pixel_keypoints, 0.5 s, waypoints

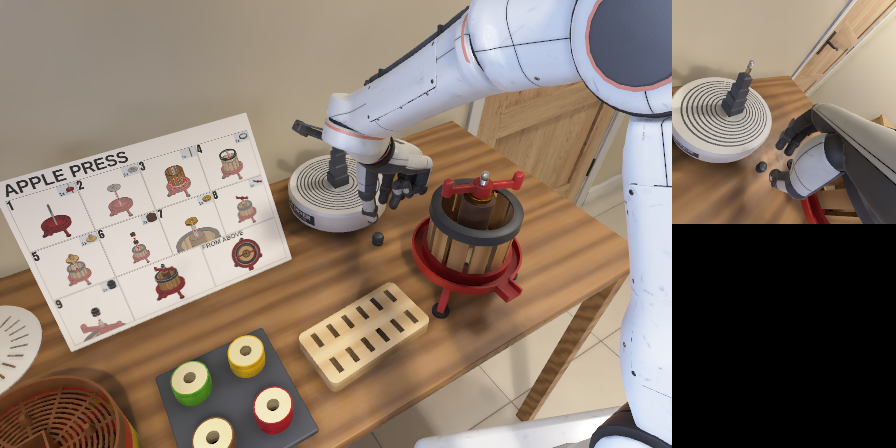R 88 -35 910, 0 73 68, 57 -56 60, 37, tips 22 37 176, 33 95 178, 9 95 178, -14 57 94, -30 56 84. Base. Camera 711, 0 -72 -69

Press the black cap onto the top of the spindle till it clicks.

R546427538534511535550485536t500500500i500500500m500500500r500500501l500500500
